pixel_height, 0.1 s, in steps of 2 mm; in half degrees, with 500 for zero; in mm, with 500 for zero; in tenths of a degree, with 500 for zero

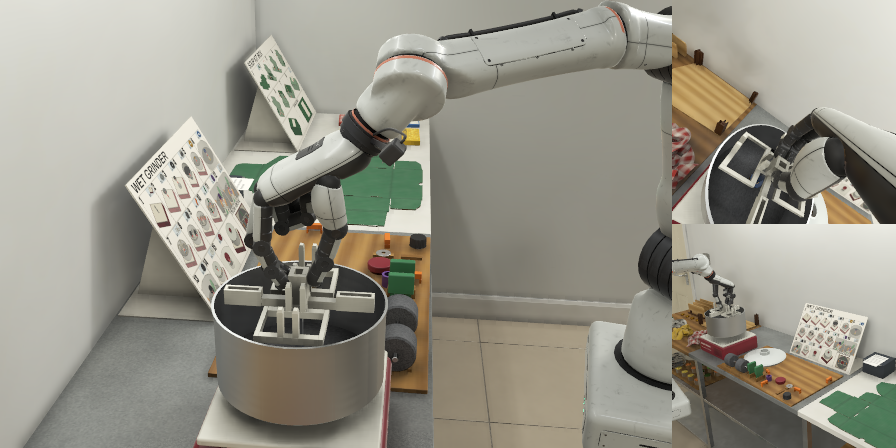R -45 478 908, 0 100 0, -99 0 10, 19, tips 21 45 176, 33 86 178, 9 86 177, -14 61 80, -31 59 73. Base. Camera 1541, 0 41 91, 100 -1 0

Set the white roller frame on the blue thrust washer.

R297272531500500500485t501513496i499495498m500494498r499500499l501500501 B500500500
